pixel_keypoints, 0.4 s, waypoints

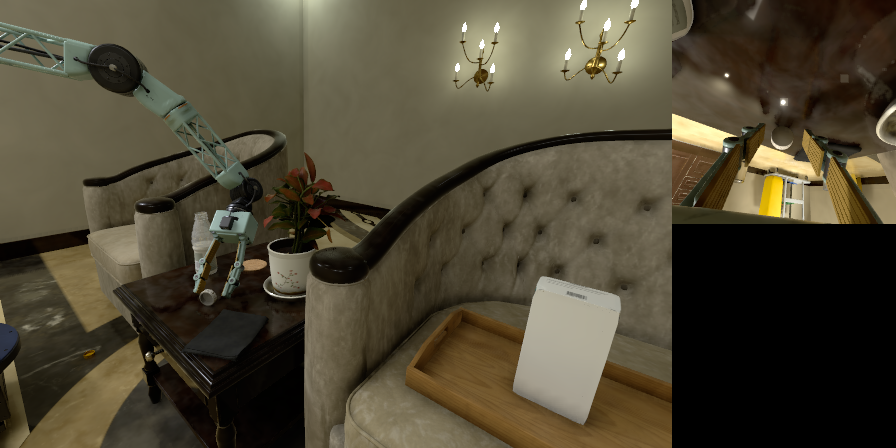R -355 186 890, -14 87 -47, 98 7 -16, 75. Base. Camera 940, 2 -96 -28

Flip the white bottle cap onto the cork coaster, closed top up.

R390540497364593496390597499 B500500500
